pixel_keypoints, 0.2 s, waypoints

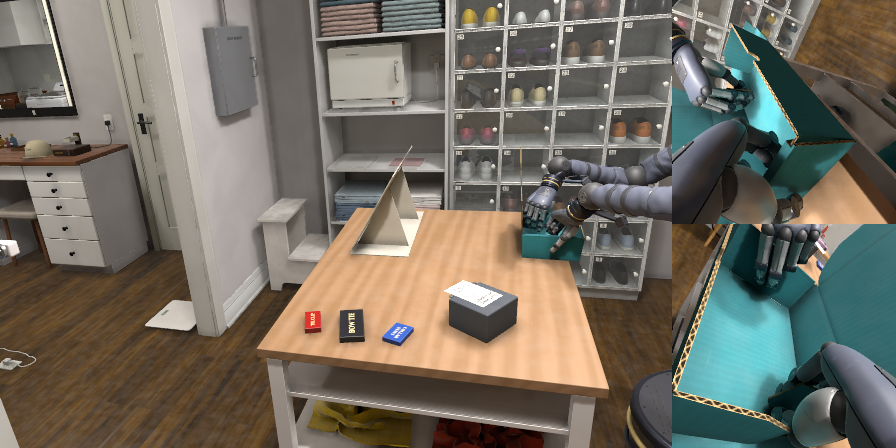R 687 11 1700, -11 94 33, -65 18 -73, 0, tips 13 41 123, 20 52 126, 5 53 124, -12 53 121, -27 53 109. L 648 69 1498, -42 83 37, -32 25 -91, 23, tips 15 -28 124, 24 -66 125, 6 -66 126, -10 -40 66, -22 -40 57. Base. Camera 1523, -7 -93 -36

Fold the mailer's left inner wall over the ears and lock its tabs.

R707463507701511506699513507t505526488i499484492m500493498r501498500l499498499 L736485503714539499713532505t499501500i499499500m500500500r499499505l500500502 B500500500
